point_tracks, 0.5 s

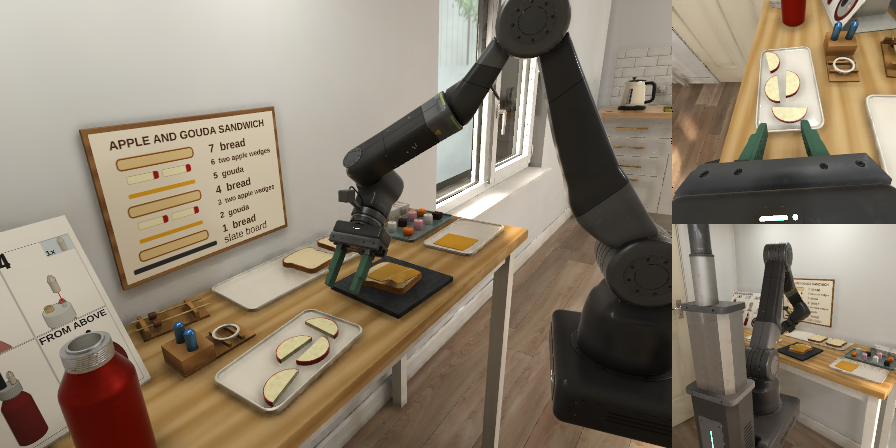R 13 114 776, -36 88 -31, -82 -13 56, 47. Base. Camera 1294, -7 -94 -34
0: (363.2, 227.0, 0.813)
1: (356.8, 286.3, 0.757)
2: (327.9, 278.8, 0.795)
base: (0.000, 0.000, 0.000)

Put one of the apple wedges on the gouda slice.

0: (324.9, 251.1, 0.737)
1: (307.3, 317.6, 0.683)
2: (282.3, 306.3, 0.723)
